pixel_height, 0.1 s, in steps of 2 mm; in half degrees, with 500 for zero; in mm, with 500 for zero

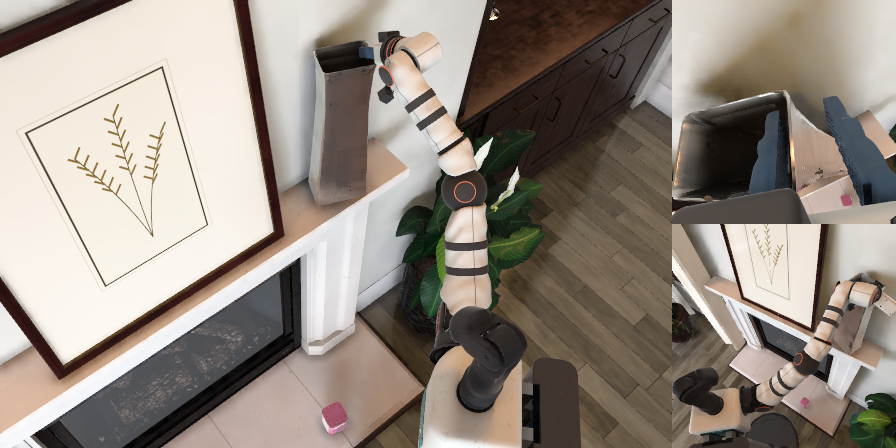R 101 1029 1158, -45 59 67, 89 20 42, 34. Camera 2574, 3 82 56, 100 -3 0

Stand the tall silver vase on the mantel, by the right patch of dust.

R365050773501500501500
